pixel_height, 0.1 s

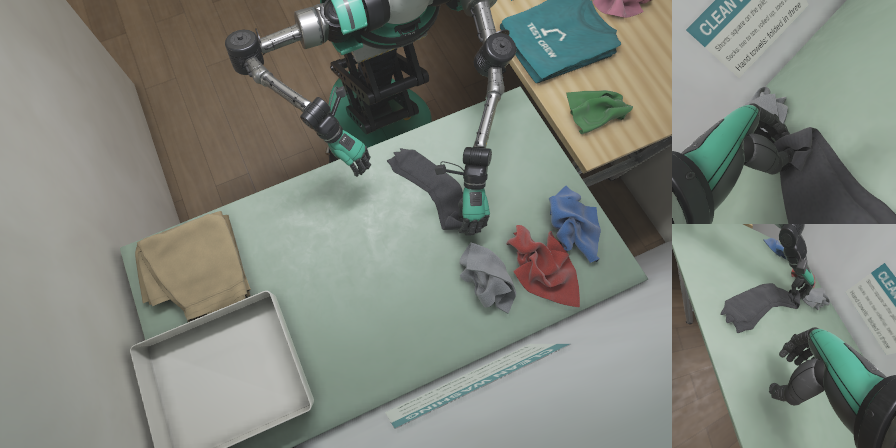R 28 1089 527, 0 100 1, 88 0 -48, 46, tips 15 17 124, 21 77 125, 4 77 125, -12 78 122, -27 80 110. L 361 1181 349, 0 97 -24, -5 24 97, 14, tips 15 -34 123, 21 -63 125, 4 -64 125, -12 -64 122, -27 -63 109. Base. Camera 1206, -2 96 29, 100 2 0

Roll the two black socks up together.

R356158117500502500497t500502500i500498500m500498500r500498500l500500500 L461224024500500500513t500512501i500497500m500499500r500499500l500496500
